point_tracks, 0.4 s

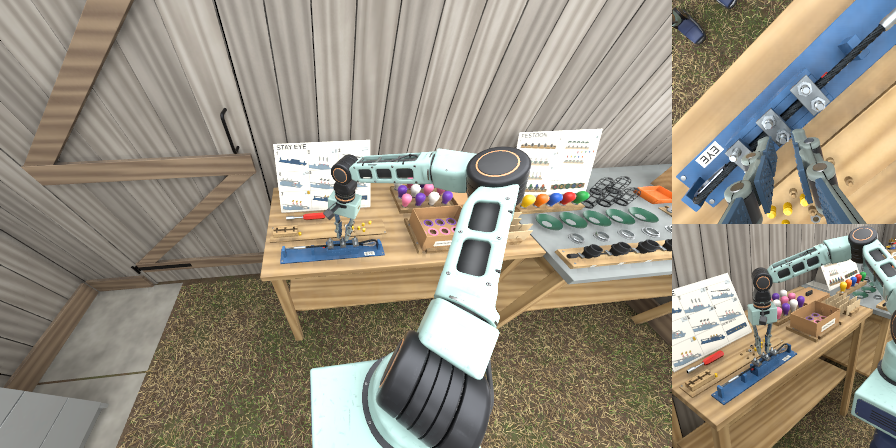R 28 37 837, 0 68 73, -92 -29 26, 19. Base. Camera 725, 0 -69 -73
0: (343.4, 209.8, 0.749)
1: (347.2, 234.6, 0.832)
2: (337.5, 231.5, 0.842)
base: (0.000, 0.000, 0.000)

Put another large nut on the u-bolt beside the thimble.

0: (346.1, 198.8, 0.752)
1: (349.8, 224.1, 0.837)
2: (339.7, 222.1, 0.843)
